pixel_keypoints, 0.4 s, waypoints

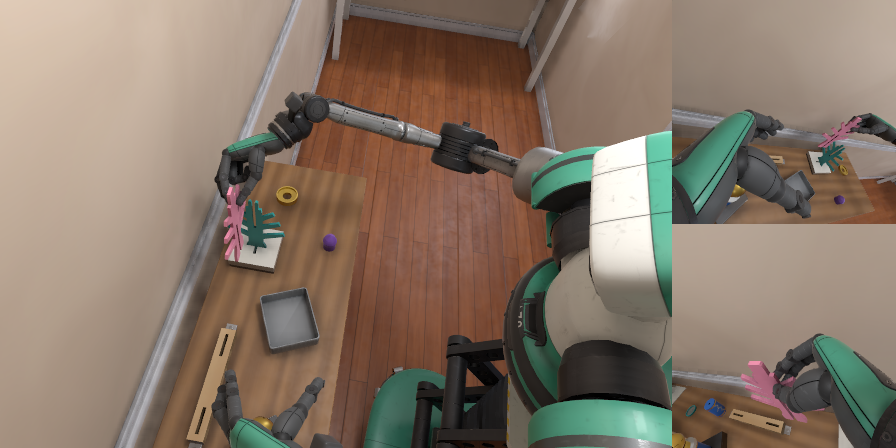R -183 -47 877, -18 98 -6, -98 -18 2, 1, tips 15 39 124, 24 54 125, 6 55 125, -9 40 59, -20 38 54. L -83 210 635, 7 -43 90, 100 3 -7, 96, tips 15 12 123, 21 -106 124, 4 -106 125, -13 -107 122, -28 -104 102. Camera 1016, 9 -60 -80

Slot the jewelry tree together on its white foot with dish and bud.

R428281549420371549412369549t502515494i498493497m499494497r500500499l501500500
